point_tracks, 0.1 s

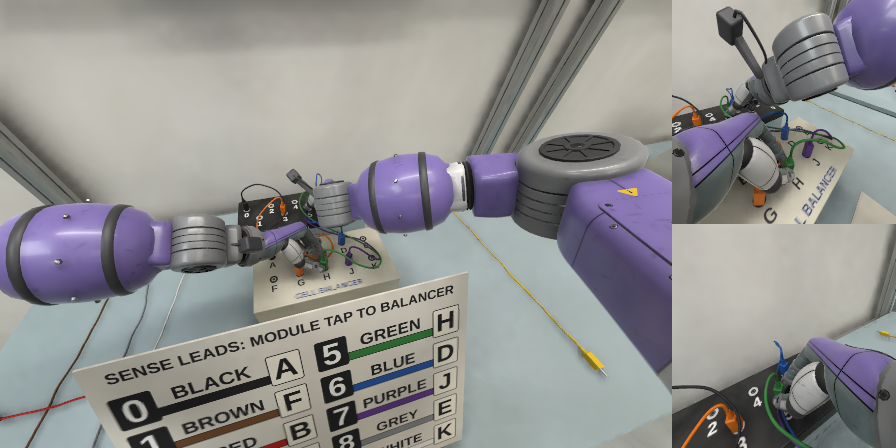R -67 -53 600, -56 29 78, 51 -62 60, 0, tips 16 36 124, 16 57 126, 6 45 63, -10 43 56. L -31 80 466, 62 66 43, -27 69 -67, 0, tips 16 -38 123, 16 -60 125, 7 -45 63, -10 -43 55. Base. Head 0 46. Camera 511, 0 -70 -72
0: (335.0, 183.1, 0.507)
1: (307.0, 204.9, 0.594)
2: (311.5, 200.6, 0.606)
3: (0.016, 0.036, 0.124)
4: (0.016, 0.057, 0.126)
5: (0.006, 0.045, 0.063)
6: (-0.010, 0.043, 0.056)
10: (276.5, 223.4, 0.415)
11: (318.1, 266.4, 0.460)
12: (321.2, 258.5, 0.473)
13: (0.016, -0.038, 0.123)
14: (0.016, -0.060, 0.125)
15: (0.007, -0.045, 0.063)
16: (-0.010, -0.043, 0.055)
base: (0.000, 0.000, 0.000)
head: (0.001, 0.799)

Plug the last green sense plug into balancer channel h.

0: (334.4, 189.3, 0.519)
1: (307.2, 210.3, 0.606)
2: (311.6, 206.0, 0.618)
3: (0.019, 0.063, 0.112)
4: (0.022, 0.028, 0.112)
10: (276.2, 223.2, 0.416)
11: (317.6, 266.2, 0.461)
12: (320.7, 258.2, 0.475)
13: (0.018, -0.063, 0.112)
14: (0.021, -0.034, 0.114)
